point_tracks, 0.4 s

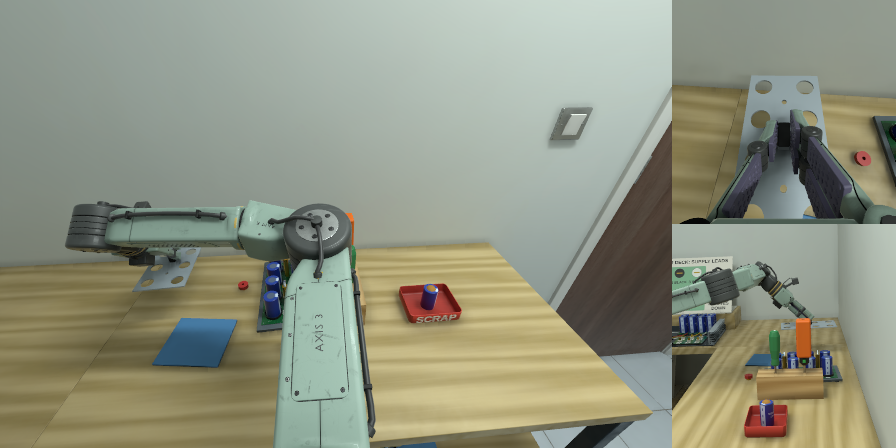R -410 66 677, -11 23 97, 99 -8 13, 13. Base. Camera 553, 0 -85 -52
0: (141.6, 241.5, 0.561)
1: (162.1, 250.2, 0.674)
2: (176.4, 249.0, 0.679)
base: (0.000, 0.000, 0.000)

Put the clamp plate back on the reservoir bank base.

0: (188.9, 241.8, 0.561)
1: (203.1, 250.6, 0.675)
2: (214.2, 249.6, 0.679)
